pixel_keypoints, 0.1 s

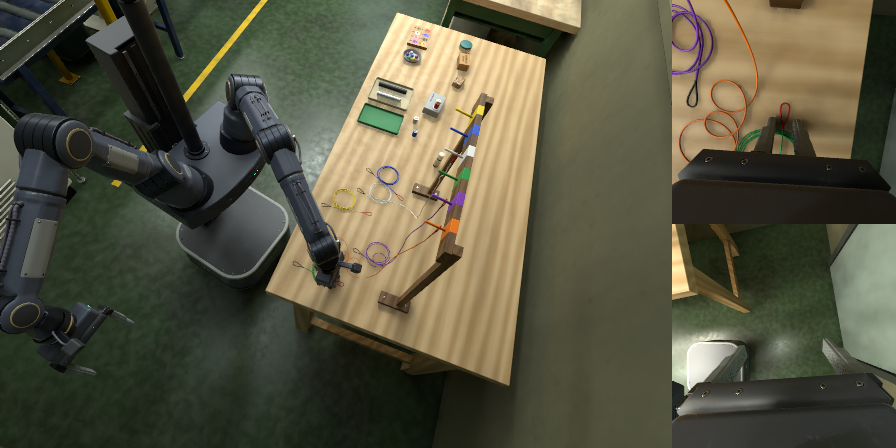R -516 277 771, 22 56 80, -44 79 -43, 110. L -4 183 1101, 13 52 85, -38 82 -44, 23. Camera 1080, 9 -44 -89

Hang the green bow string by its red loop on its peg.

R228656500 L491558500494590500499572500
